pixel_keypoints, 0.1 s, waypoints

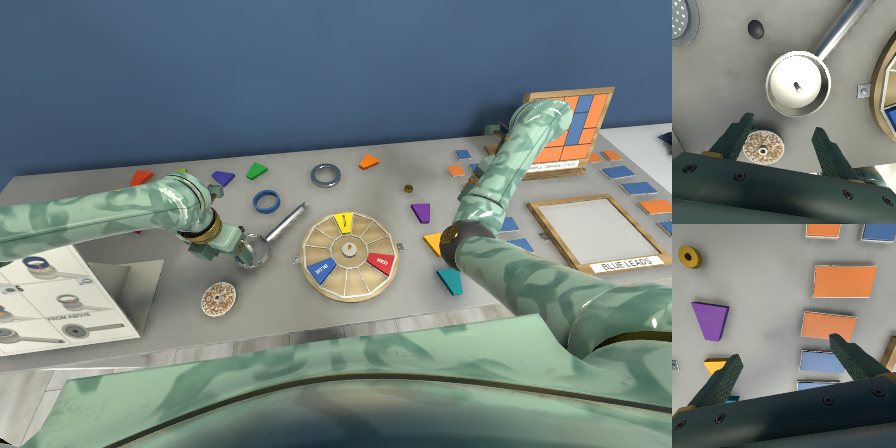R 395 -91 615, 0 52 85, 91 -35 21, 110. L -245 73 526, 1 52 85, 97 21 -13, 75. Base. Camera 1395, 0 -53 -85

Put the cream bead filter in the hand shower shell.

R670399500623461500660438500 L353546458395583469371573461 B500500500
